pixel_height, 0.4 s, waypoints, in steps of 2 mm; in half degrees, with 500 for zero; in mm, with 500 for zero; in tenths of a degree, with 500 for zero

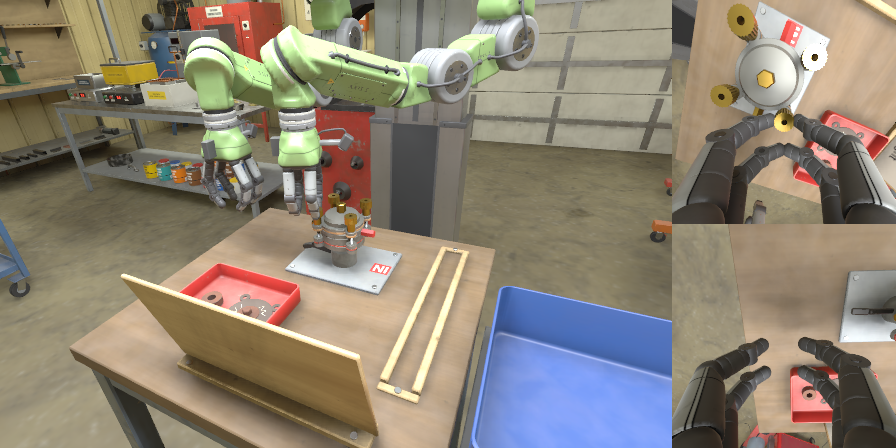R -221 305 699, 0 100 0, 89 0 -45, 32, tips 18 -24 146, 18 24 147, -18 24 146, -18 -24 147. L -70 295 621, 0 100 0, -8 0 -100, 16, tips 18 16 146, 18 -16 146, -18 -5 143, -18 6 143. Base. Camera 1251, -3 47 88, 100 5 0

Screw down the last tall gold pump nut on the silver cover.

R236199473500500500499t500500500i500500500m500500500r500500500 L311204478500607500485t500489496i500516494m500508496r500493497 B500500500
